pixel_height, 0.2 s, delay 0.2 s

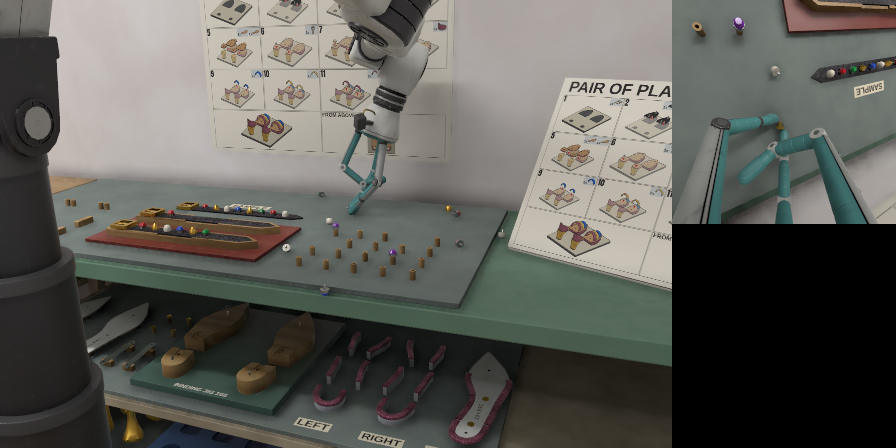R 14 337 1190, -37 93 1, -43 -19 88, 39, tips 0 -17 199, -38 -22 123, -15 9 199. Base. Camera 361, -1 30 95, 100 3 0

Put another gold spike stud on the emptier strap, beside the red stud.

R347205024500500500498t500502501i500500500m502499501 B500500500
